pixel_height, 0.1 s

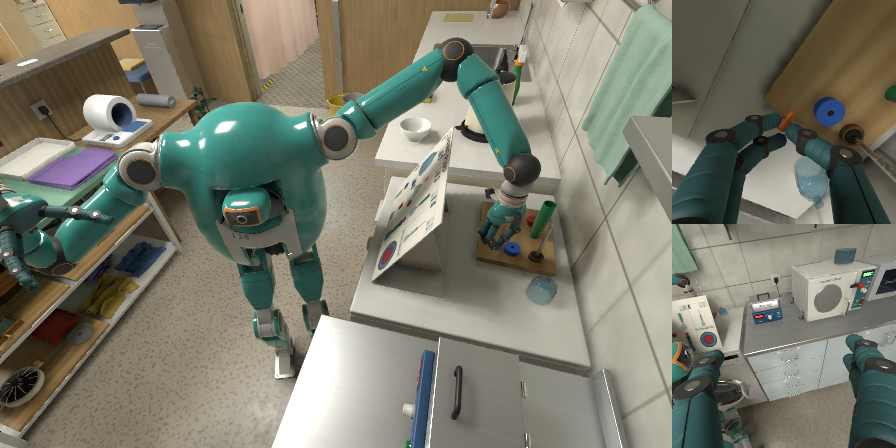R -492 405 389, 83 37 -41, -47 6 -88, 126, tips 0 -75 146, 12 74 147, -12 74 147. L 378 692 609, 2 100 -1, 97 -2 24, 0, tips 0 10 145, 12 -11 146, -12 -4 145. Base. Camera 777, -5 70 72, 100 7 0

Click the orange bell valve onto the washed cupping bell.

R067247372 L495242084500499500499t500496498i500506498m500500500 B500500500
